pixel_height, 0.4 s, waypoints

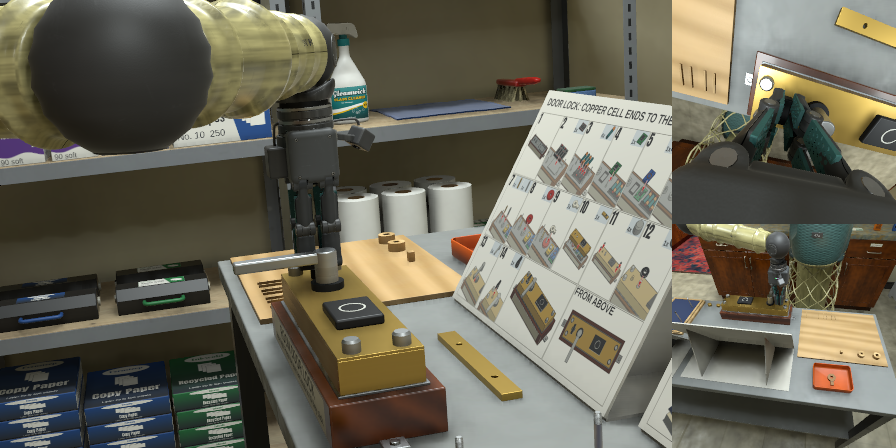R -45 267 1095, 0 100 0, 21 0 -98, 11. Camera 381, -2 21 98, 100 8 0

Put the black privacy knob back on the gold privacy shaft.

R317252112500501500489
